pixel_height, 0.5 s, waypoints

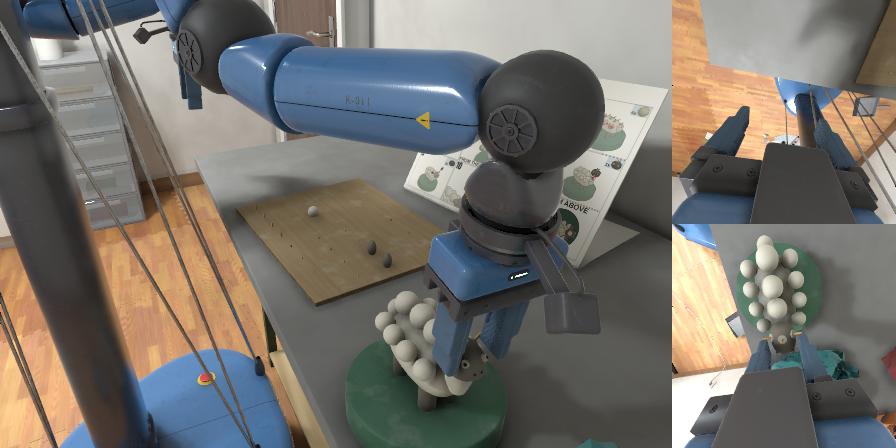R 110 309 341, -6 99 14, 93 1 38, 42. L -326 253 1090, -7 100 -2, 39 0 -92, 94. Base. Camera 454, -2 47 88, 100 4 0

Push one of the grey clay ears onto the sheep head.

R449282170504525500500 L190097201
